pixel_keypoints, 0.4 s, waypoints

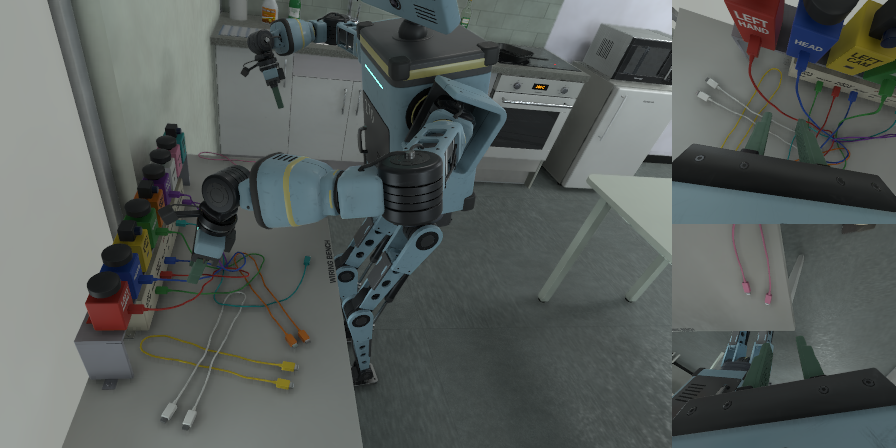R -199 -426 1461, 25 87 43, -17 -39 90, 34. L -280 90 816, -46 73 51, -16 -63 76, 34. Base. Camera 798, 13 -78 -62

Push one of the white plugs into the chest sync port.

R433268500444321500443319500 L390550490364608469374637478 B500500500
